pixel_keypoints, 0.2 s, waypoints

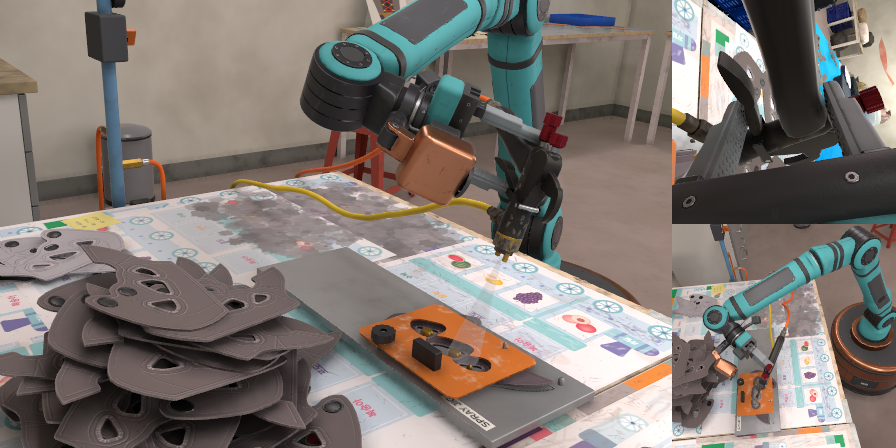R 211 -72 815, 92 40 -3, 33 -80 -50, 60. Base. Camera 464, 4 -93 -36

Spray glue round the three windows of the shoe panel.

R586338516666436513694361519 B501499500
